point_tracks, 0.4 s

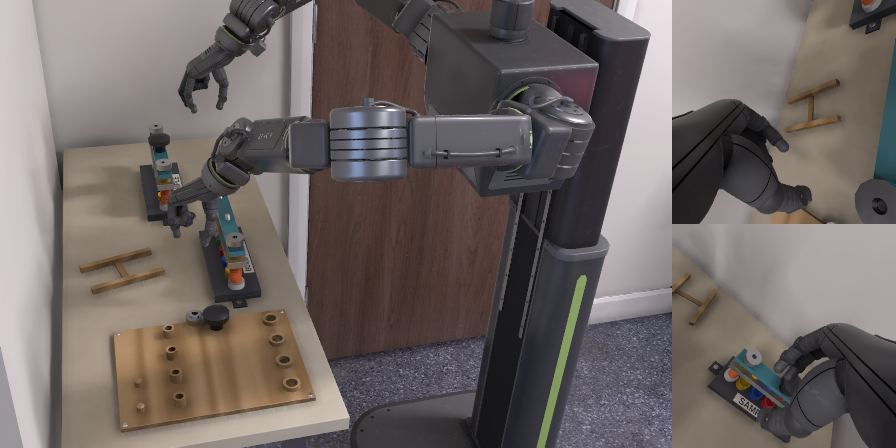R -246 -225 1546, -4 85 53, -96 11 -25, 35, tips 13 15 104, 20 63 105, 5 63 105, -8 34 55, -18 33 50. L -238 19 1337, -13 93 35, 93 24 -29, 24, tips 13 -14 105, 13 -65 106, 5 -36 62, -8 -34 56, -18 -33 50. Base. Camera 856, 4 -85 -53
0: (202.2, 43.0, 1.483)
1: (219.8, 103.0, 1.553)
2: (190.5, 105.2, 1.539)
3: (0.013, 0.015, 0.104)
4: (0.020, 0.063, 0.105)
5: (0.005, 0.063, 0.105)
6: (-0.008, 0.034, 0.055)
7: (-0.018, 0.033, 0.050)
10: (194.6, 164.6, 1.294)
11: (201.6, 237.7, 1.331)
12: (177.9, 231.1, 1.344)
13: (0.013, -0.014, 0.105)
14: (0.013, -0.065, 0.106)
15: (0.005, -0.036, 0.062)
16: (-0.008, -0.034, 0.056)
17: (-0.018, -0.033, 0.050)
base: (0.000, 0.000, 0.000)

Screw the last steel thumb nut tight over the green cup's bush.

0: (202.3, 43.0, 1.483)
1: (219.7, 103.0, 1.553)
2: (190.6, 105.2, 1.539)
7: (-0.018, 0.033, 0.049)
10: (198.0, 168.5, 1.294)
11: (200.8, 242.6, 1.325)
12: (179.1, 234.4, 1.342)
16: (-0.009, -0.034, 0.056)
17: (-0.017, -0.033, 0.051)
